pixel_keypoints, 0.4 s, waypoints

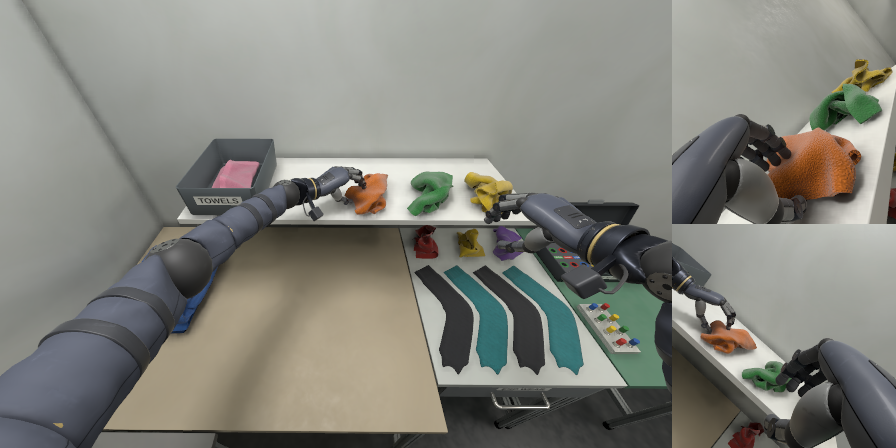R 300 13 475, -15 28 95, -25 -94 24, 34, tips 15 22 124, 21 71 125, 4 71 125, -13 72 121, -27 74 109. L 59 -93 771, 59 27 76, -61 77 20, 43, tips 15 -17 125, 21 -75 125, 4 -74 125, -13 -74 121, -28 -78 109. Base. Head 0 43. Camera 855, 0 -73 -68

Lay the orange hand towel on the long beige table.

R724476501666528502656490499t500500500m500500500r500500501l500500500 L495427500513461498523442502t500492500i500508500m500508500r500508500l500507500 B500500500 E501500
